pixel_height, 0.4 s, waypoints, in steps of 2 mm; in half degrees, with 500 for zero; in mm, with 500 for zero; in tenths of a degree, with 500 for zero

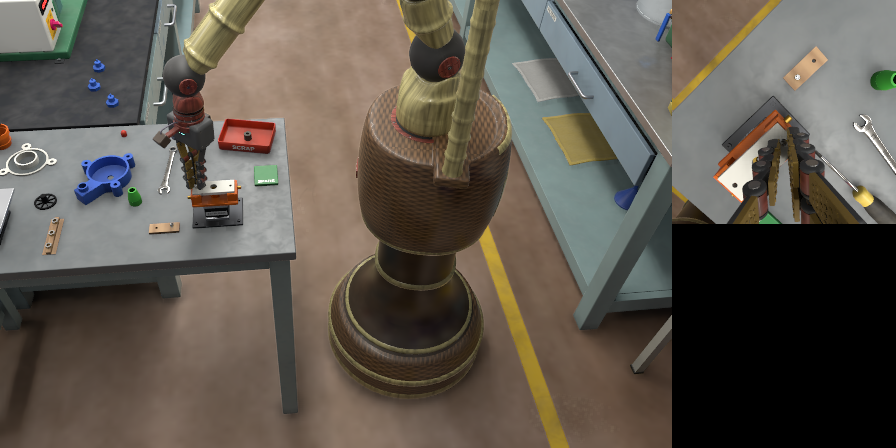R -298 1013 1053, -4 100 -3, -82 -2 57, 7. Base. Camera 1974, 1 74 67, 100 -2 0

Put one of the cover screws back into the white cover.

R196179481499501500510 B500500500
